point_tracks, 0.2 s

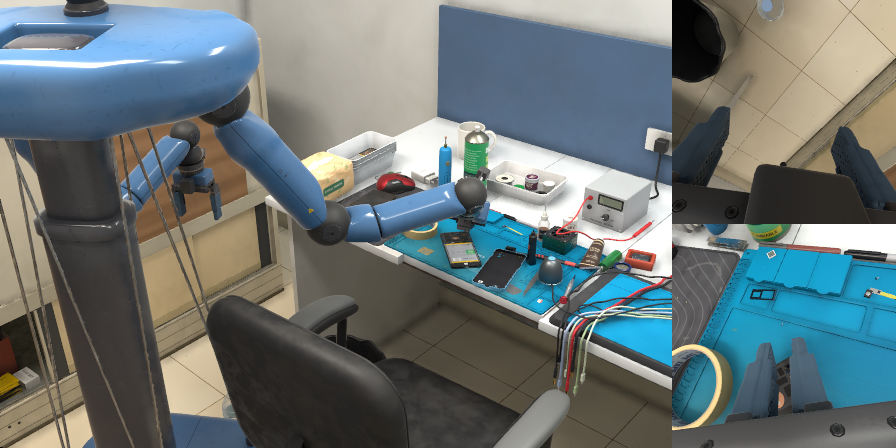R 318 -7 1995, 11 26 96, 96 22 -18, 16. L -359 -31 2151, 8 86 50, -95 -9 31, 94. Base. Camera 1774, -4 -87 -49
0: (467.1, 206.5, 1.880)
1: (457.8, 218.6, 1.998)
2: (472.4, 221.9, 1.992)
10: (191.1, 170.5, 2.091)
11: (179.6, 209.3, 2.169)
12: (218.3, 213.0, 2.134)
base: (0.000, 0.000, 0.000)

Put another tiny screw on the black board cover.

0: (466.7, 192.8, 1.903)
1: (457.3, 215.9, 2.012)
2: (471.3, 220.6, 2.002)
10: (191.2, 170.5, 2.091)
11: (179.6, 209.3, 2.169)
12: (218.3, 213.0, 2.134)
